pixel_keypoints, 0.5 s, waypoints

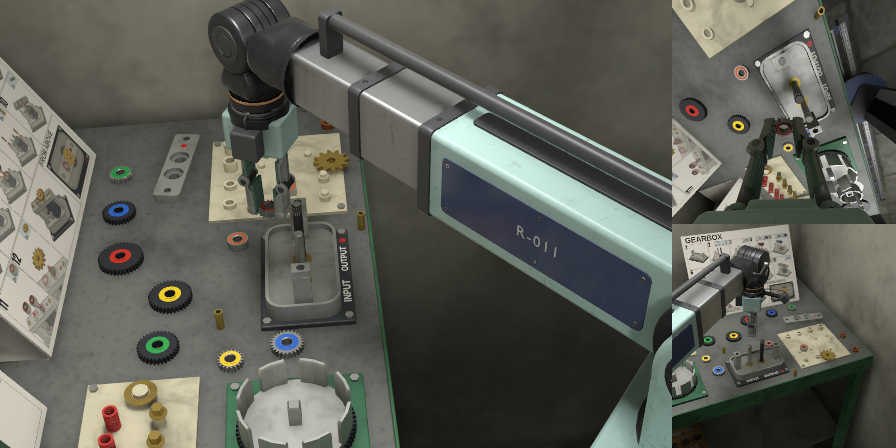R -80 -27 1321, 4 78 63, 93 20 -32, 22. Base. Camera 934, -5 -78 -62

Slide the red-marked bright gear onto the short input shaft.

R452361493452487488468486499 B500500500
